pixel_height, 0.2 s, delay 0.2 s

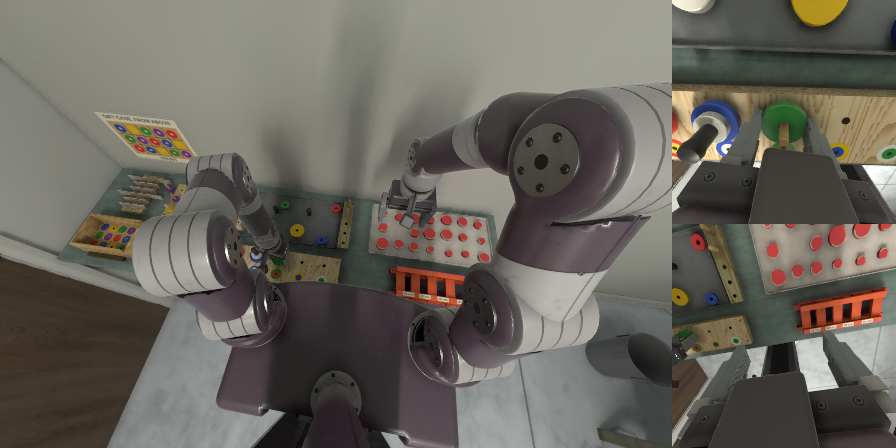R 168 555 317, 0 100 0, 99 0 -16, 94. L -201 827 310, 0 100 0, 95 0 -31, 53. Base. Camera 874, 0 88 48, 100 0 0

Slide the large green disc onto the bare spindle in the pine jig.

R400217319500500500500 L278257046500500500513 B500500500
